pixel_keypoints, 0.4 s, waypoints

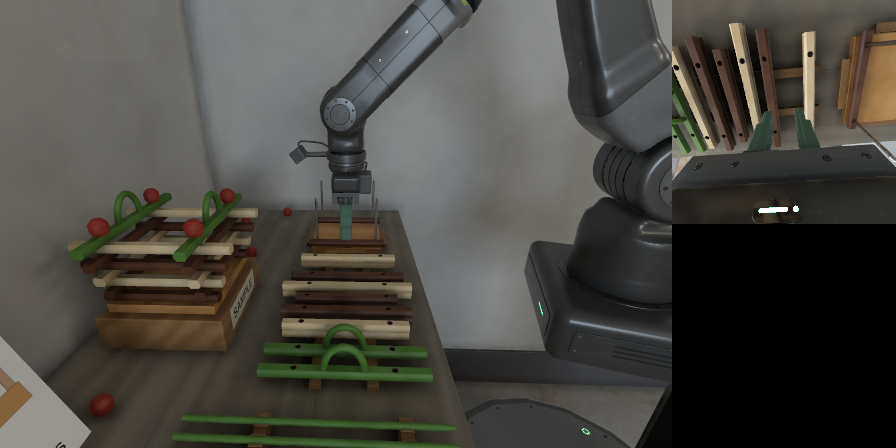R 20 10 656, 1 91 41, 5 -41 91, 27. Base. Camera 397, -1 -92 -40

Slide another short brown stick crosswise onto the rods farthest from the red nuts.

R509449368509559373509539381
